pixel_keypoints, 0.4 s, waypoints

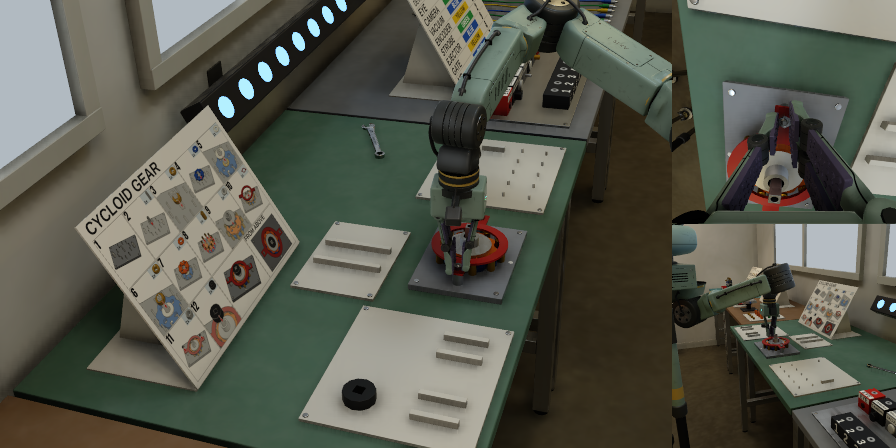R 202 59 1544, 6 85 52, -97 -6 22, 11. Base. Camera 912, -6 -85 -52

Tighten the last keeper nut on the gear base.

R621456500634551499606548501 B500500500
